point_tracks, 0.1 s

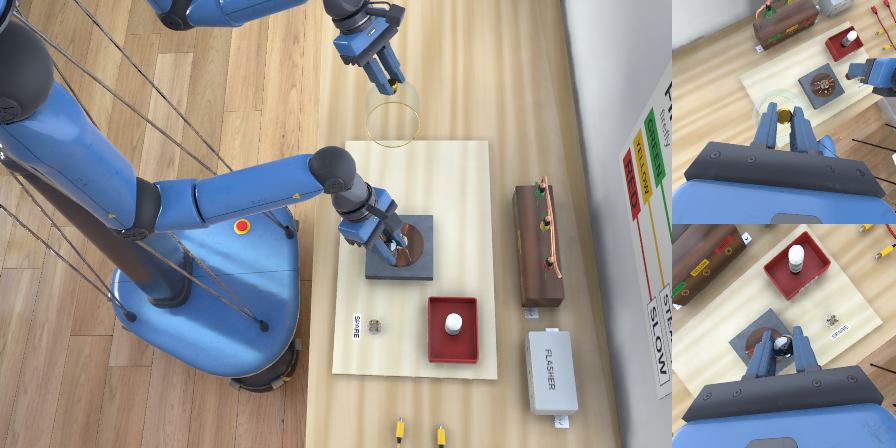R 99 45 1242, 47 58 67, -52 79 -32, 27. L 95 -248 1224, 48 66 58, -67 70 -25, 22. Camera 2097, -9 -41 -91
0: (360.6, 208.2, 1.162)
1: (397.3, 237.6, 1.250)
2: (384.2, 258.9, 1.235)
10: (358.0, 24.2, 1.155)
11: (381.7, 88.8, 1.219)
12: (397.1, 73.2, 1.230)

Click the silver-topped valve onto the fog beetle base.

0: (367.8, 189.2, 1.179)
1: (402.4, 220.8, 1.266)
2: (391.8, 238.2, 1.253)
10: (357.7, 23.7, 1.154)
11: (385.4, 84.3, 1.221)
12: (392.8, 76.9, 1.226)
